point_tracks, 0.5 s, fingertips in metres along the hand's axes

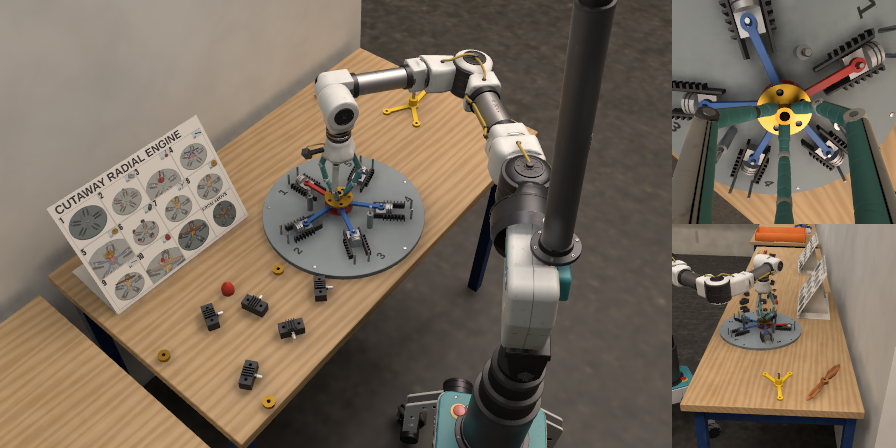R 7 -79 1756, 0 64 77, 19 -76 63, 17, tips 0 -14 198, 13 8 199, -13 8 199. Base. Camera 1346, -1 -65 -76
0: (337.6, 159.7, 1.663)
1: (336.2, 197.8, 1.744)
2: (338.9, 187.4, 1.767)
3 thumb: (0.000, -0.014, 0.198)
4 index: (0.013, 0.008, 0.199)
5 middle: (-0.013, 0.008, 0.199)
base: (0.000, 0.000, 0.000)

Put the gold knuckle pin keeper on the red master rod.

0: (337.8, 161.6, 1.669)
1: (336.9, 197.5, 1.754)
2: (338.4, 191.3, 1.768)
3 thumb: (0.000, 0.000, 0.194)
4 index: (-0.009, -0.001, 0.191)
5 middle: (0.008, -0.004, 0.190)
